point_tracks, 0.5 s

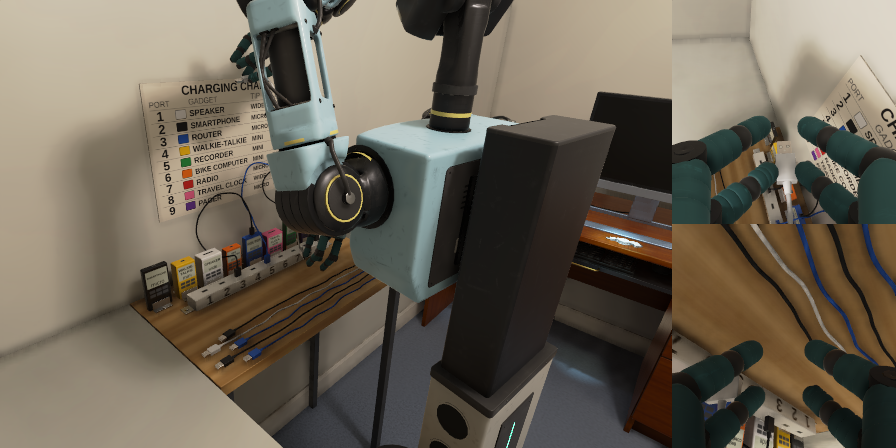R -50 85 1011, -44 85 29, 24 42 -88, 27, tips 19 -22 131, 19 22 131, -19 21 131, -19 -22 131. L -168 -294 774, -76 65 1, -47 -56 68, 17, tips 18 17 131, 19 -17 131, -19 -12 130, -19 16 131. Base. Camera 579, 5 -91 -42
0: (336.1, 215.9, 0.977)
1: (312.6, 253.2, 1.032)
2: (316.4, 262.7, 0.990)
3: (0.019, -0.022, 0.131)
4: (0.019, 0.022, 0.131)
5: (-0.019, 0.021, 0.131)
6: (-0.019, -0.022, 0.131)
10: (294.2, 24.5, 0.773)
11: (242.1, 63.0, 0.786)
12: (248.6, 69.1, 0.761)
13: (0.018, 0.017, 0.131)
14: (0.019, -0.017, 0.131)
15: (-0.019, -0.012, 0.130)
16: (-0.019, 0.016, 0.131)
base: (0.000, 0.000, 0.000)

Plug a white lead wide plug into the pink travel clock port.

0: (336.2, 215.9, 0.977)
1: (312.7, 253.2, 1.032)
2: (316.5, 262.7, 0.991)
5: (-0.019, 0.022, 0.131)
13: (0.019, 0.017, 0.131)
15: (-0.020, -0.002, 0.126)
16: (-0.023, 0.006, 0.128)
